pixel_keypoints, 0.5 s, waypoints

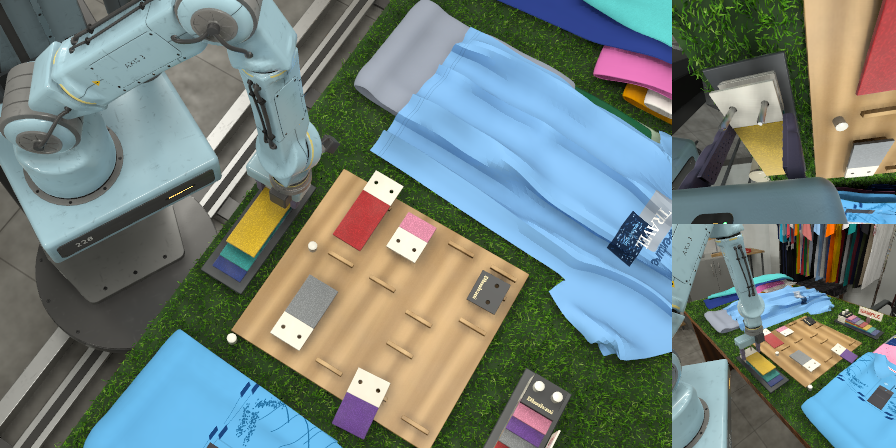R -76 -41 1507, -2 40 92, 86 48 -19, 57. Base. Camera 2179, 2 -39 -92

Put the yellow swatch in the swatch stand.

R454422508435450508476486507 B500500500
